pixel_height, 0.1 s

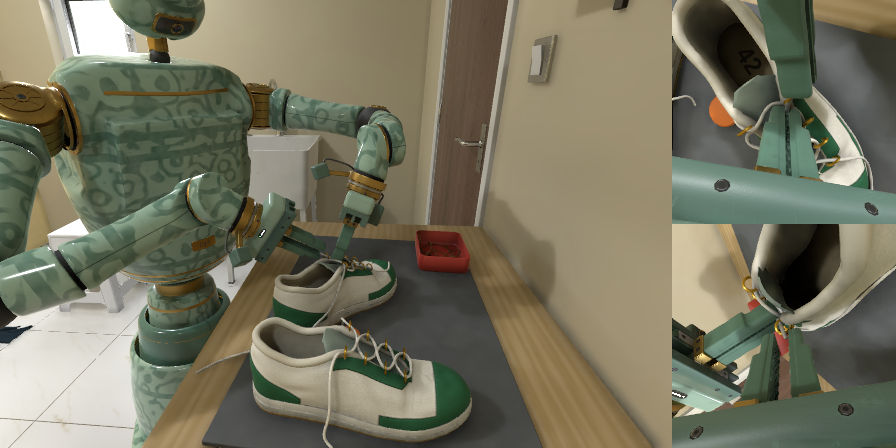R -37 283 586, 82 52 22, -55 83 7, 10. L 3 295 580, -35 91 -19, 6 23 97, 1. Base. Camera 406, 0 37 93, 100 0 0

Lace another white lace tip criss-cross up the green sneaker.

R316248122 L337255111500500500499 B500500500
